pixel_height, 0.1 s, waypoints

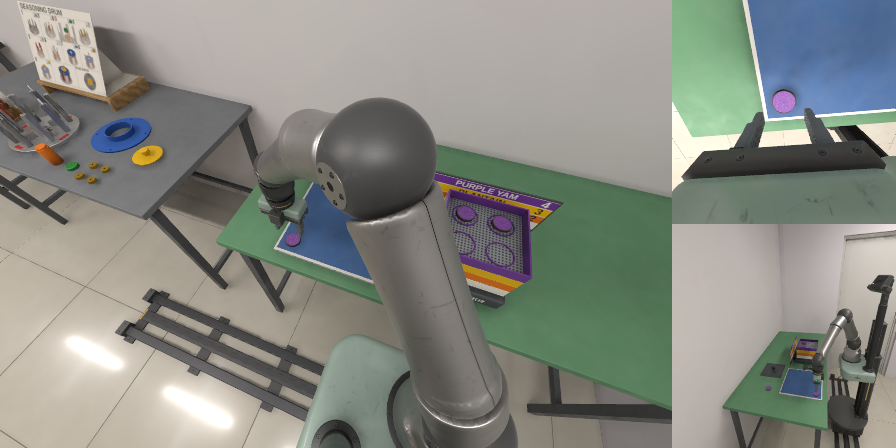R -129 604 399, 0 100 0, 93 -1 -35, 57. Base. Camera 687, 0 83 56, 100 0 0

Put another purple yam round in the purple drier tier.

R289228077500500500500
